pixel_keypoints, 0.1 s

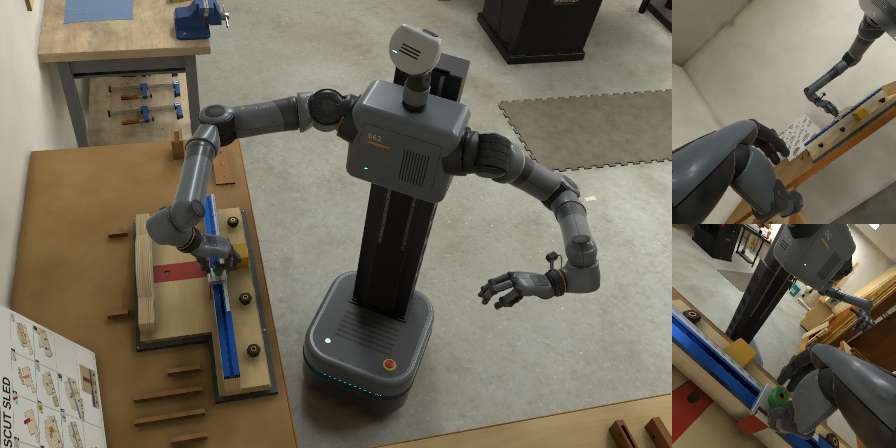R -299 108 1676, -5 70 72, 95 -18 24, 35, tips 17 21 124, 26 73 125, 6 72 124, -13 40 66. L 377 183 1596, -71 58 40, 67 37 65, 49, tips 17 -14 123, 27 -79 124, 6 -79 124, -13 -40 67. Base. Camera 1454, 8 -69 -72

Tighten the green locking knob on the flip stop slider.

R378514501372566501390559500t500500500i500500500m500500500r500500500 L696571500663619501646605499t500500500i500501500m500500500r500500500 B500500500
